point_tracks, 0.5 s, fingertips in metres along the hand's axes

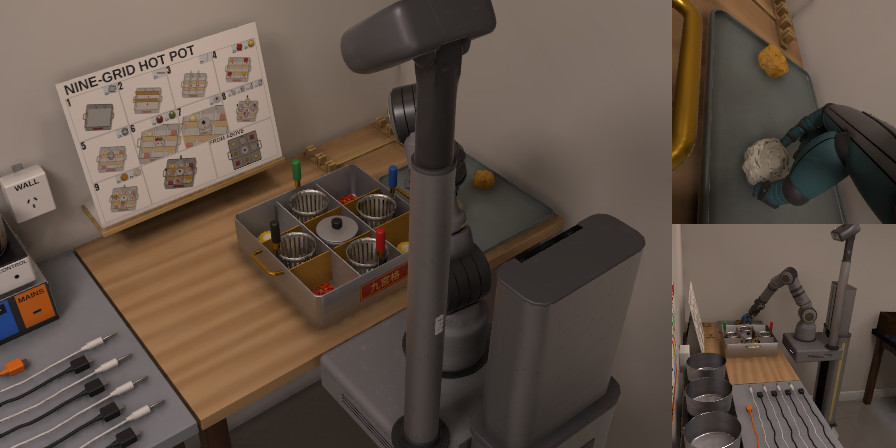R 248 -45 1771, 19 78 60, 16 -63 76, 30, tips 12 9 104, 13 68 105, 5 36 62. Base. Camera 1109, -3 -78 -62
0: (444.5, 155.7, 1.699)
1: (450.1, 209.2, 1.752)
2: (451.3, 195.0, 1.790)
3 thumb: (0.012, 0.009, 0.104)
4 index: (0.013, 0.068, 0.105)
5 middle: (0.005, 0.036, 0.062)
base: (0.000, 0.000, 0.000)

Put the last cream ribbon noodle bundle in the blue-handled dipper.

0: (445.2, 139.6, 1.675)
1: (451.0, 191.9, 1.734)
2: (451.8, 182.6, 1.759)
3 thumb: (0.013, 0.019, 0.103)
4 index: (0.014, 0.058, 0.104)
5 middle: (0.005, 0.036, 0.057)
